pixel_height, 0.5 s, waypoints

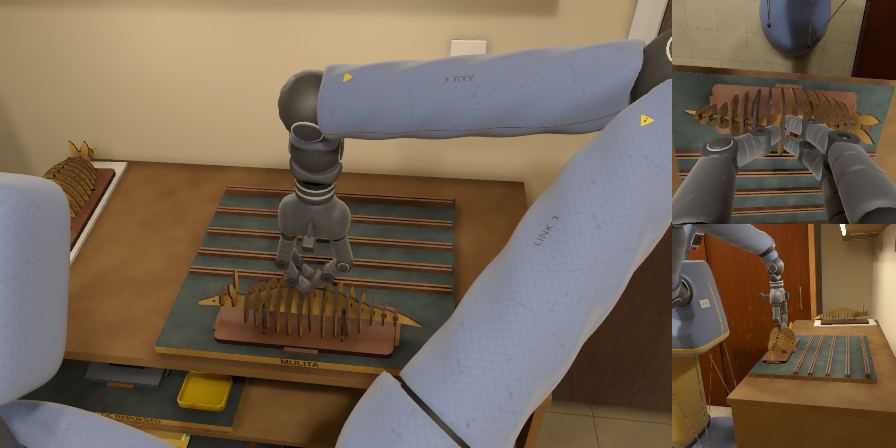R -69 755 752, -8 100 1, -99 -8 15, 1, tips 0 -14 176, 15 10 178, -15 10 179. Base. Camera 905, -2 65 76, 100 4 0

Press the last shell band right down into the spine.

R311265175500500500507t500498500i500506499m500506499 B500500500
